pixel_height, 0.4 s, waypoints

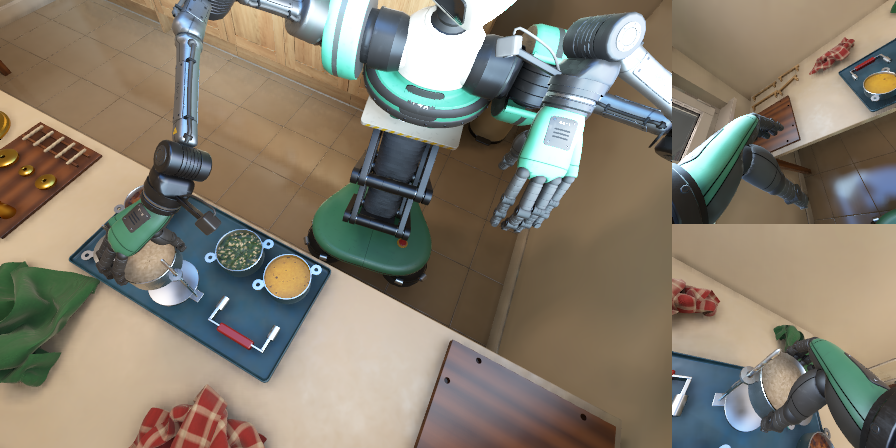R -297 581 230, -14 99 -8, -75 -16 -64, 93, tips 15 -11 123, 21 96 125, 4 98 125, -13 95 122, -27 92 108. L 298 412 302, 0 100 0, 30 0 95, 96, tips 15 12 123, 21 -106 124, 4 -106 125, -13 -107 122, -28 -104 102. Base. Camera 710, 7 87 49, 100 -7 0

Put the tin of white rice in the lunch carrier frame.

R163275059500500500485t498531502i498470500m501483499r502493500 L502190299500500500500 B500501500
